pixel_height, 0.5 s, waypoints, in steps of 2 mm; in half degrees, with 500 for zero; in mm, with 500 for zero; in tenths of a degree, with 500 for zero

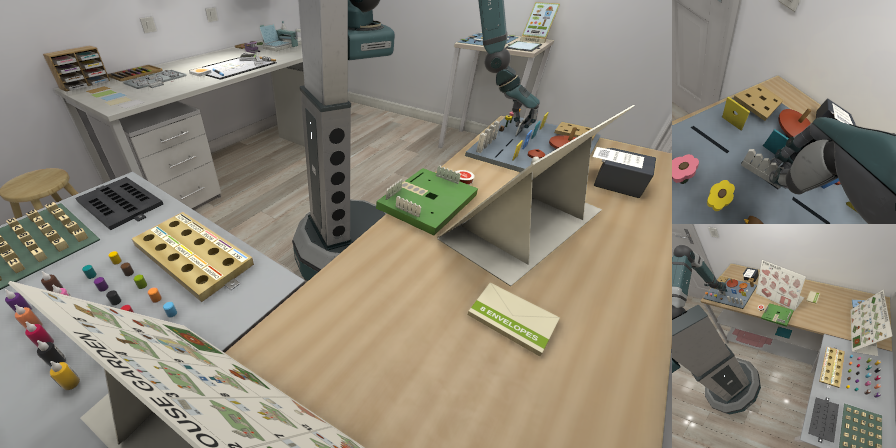R 632 500 1182, 12 98 14, 77 -1 -64, 0, tips 15 39 124, 24 53 126, 7 54 125. Base. Camera 1357, -1 62 79, 100 2 0

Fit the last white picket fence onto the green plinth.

R521120433500500500499t501507498i499496499m500498499 B500500500
